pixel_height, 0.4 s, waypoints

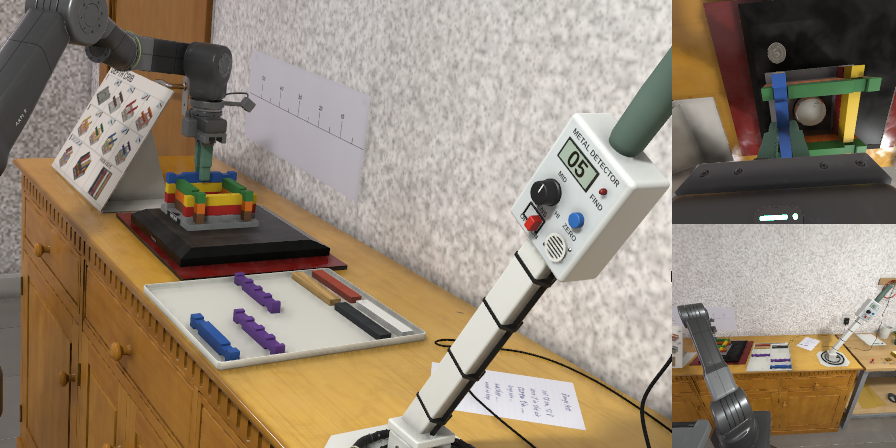R -230 435 1812, 0 100 0, 50 0 -86, 15. Base. Camera 559, 3 27 96, 99 -10 0

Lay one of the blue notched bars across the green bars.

R201172124500500500511 B500500500
